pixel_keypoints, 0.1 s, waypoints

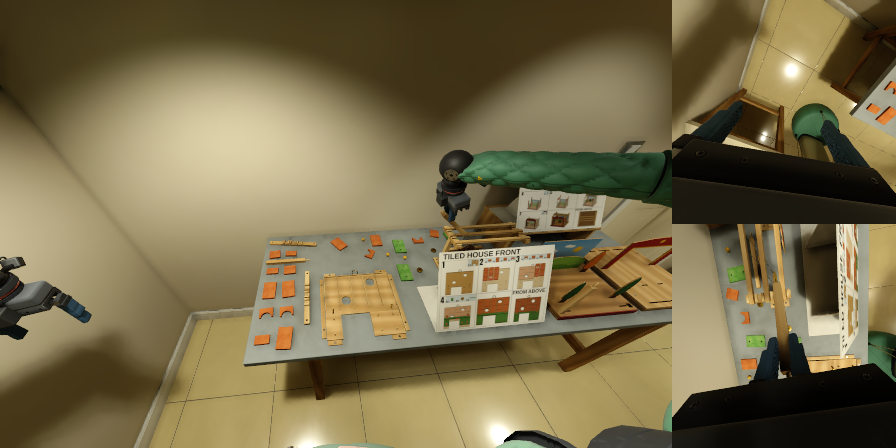R 395 -29 778, 28 64 72, 20 69 -69, 15. L -651 231 514, 0 76 65, 95 -20 24, 110. Base. Camera 806, 0 -76 -65

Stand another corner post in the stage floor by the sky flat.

R658423425643466427647472439 L167606502252635501181662502 B500500500
